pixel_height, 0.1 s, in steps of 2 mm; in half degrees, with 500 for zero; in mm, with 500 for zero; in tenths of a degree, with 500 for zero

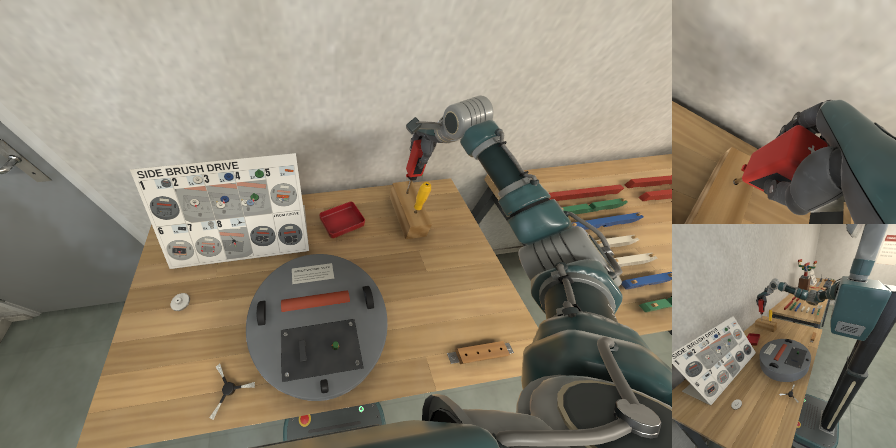R 236 492 594, -2 100 2, -11 -3 99, 36, tips 15 23 124, 23 73 126, 4 74 127, -12 60 121, -27 65 109. Base. Camera 1492, 0 81 59, 100 0 0

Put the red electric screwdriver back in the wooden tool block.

R415165484500500500485t503528491i499484496m500488496r499499499l500500500 B500500500
